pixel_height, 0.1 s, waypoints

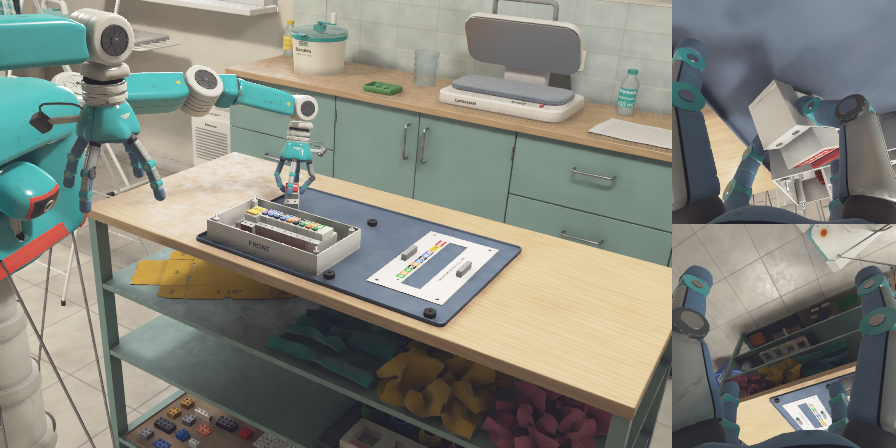R -309 389 985, 0 100 0, 25 0 97, 126, tips 0 -73 123, 72 0 123, 0 72 123, -72 0 123. L -89 699 1795, -8 96 -28, 100 6 -8, 29, tips 0 21 122, 76 0 122, 0 -21 122, -75 0 122. Base. Camera 756, 1 40 91, 100 -4 0

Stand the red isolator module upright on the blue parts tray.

R113186367 L292192044503503498486t500474485i500500500m500534477r500500500 B500500500
